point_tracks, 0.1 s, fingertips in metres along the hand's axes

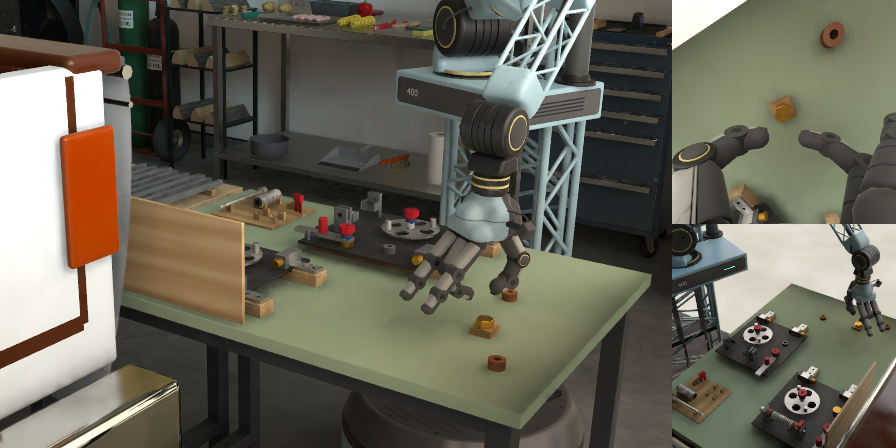R 238 115 1602, -3 95 32, -88 13 -46, 35, tips 0 -30 158, 30 125 157, 0 28 160, -30 125 156. Base. Camera 674, 2 -95 -32
0: (486.0, 223.7, 1.564)
1: (494.0, 290.4, 1.615)
2: (466.8, 296.0, 1.589)
3 thumb: (0.000, -0.030, 0.158)
4 index: (0.030, 0.125, 0.157)
5 middle: (0.000, 0.028, 0.160)
6 ring: (-0.030, 0.125, 0.156)
base: (0.000, 0.000, 0.000)

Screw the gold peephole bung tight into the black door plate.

0: (489.8, 231.8, 1.558)
1: (498.6, 298.5, 1.609)
2: (470.7, 304.1, 1.584)
4 index: (0.030, 0.124, 0.156)
6 ring: (-0.030, 0.125, 0.157)
